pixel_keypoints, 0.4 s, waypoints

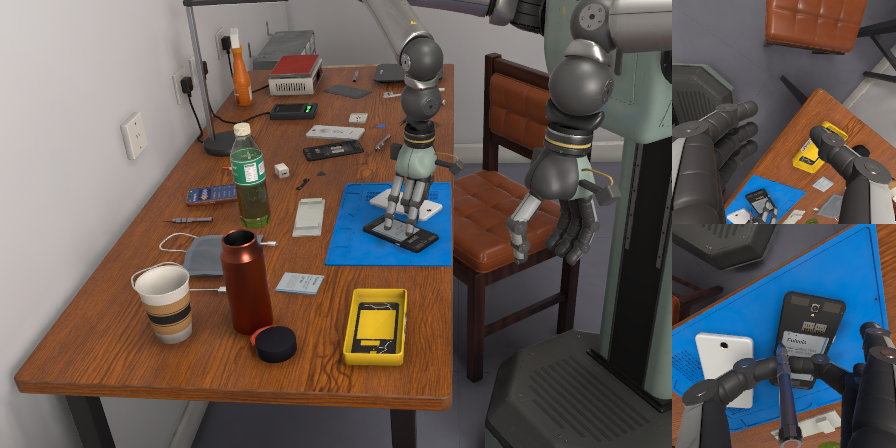R 162 -32 1469, 2 85 53, -50 46 -73, 5, tips 0 -13 129, 23 81 144, 0 10 131, -23 81 144. L 289 35 1012, -8 90 42, -91 10 -40, 52, tips 0 36 145, 23 -34 146, 0 -34 146, -23 -34 146. Base. Camera 770, -8 -87 -49

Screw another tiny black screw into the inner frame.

R579398500581473499574478505t500522482i500501499m500467468r500501500 L722415500682539499725530501t500500500i500500500m500500500r500500500 B500500500
